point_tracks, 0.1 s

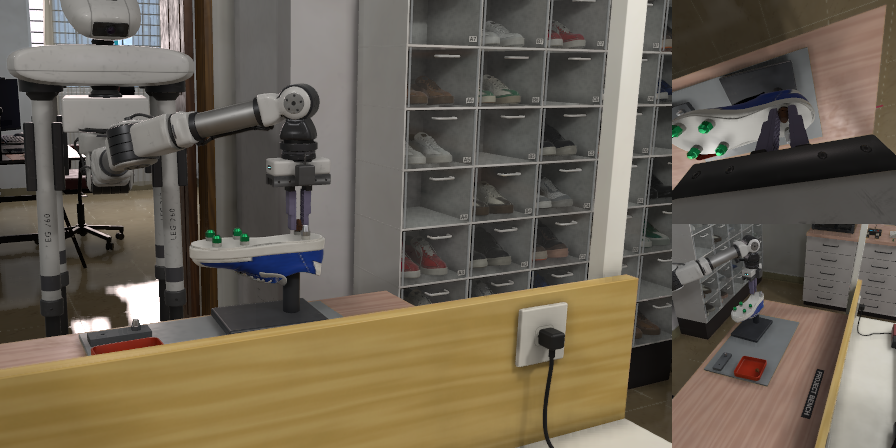R -71 -3 1404, -1 98 21, 92 -7 39, 14. Camera 479, 1 -98 -21
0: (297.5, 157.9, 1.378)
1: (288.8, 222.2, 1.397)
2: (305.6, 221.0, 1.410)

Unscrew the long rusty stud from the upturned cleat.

0: (297.2, 157.4, 1.379)
1: (286.4, 222.3, 1.393)
2: (308.2, 220.1, 1.414)
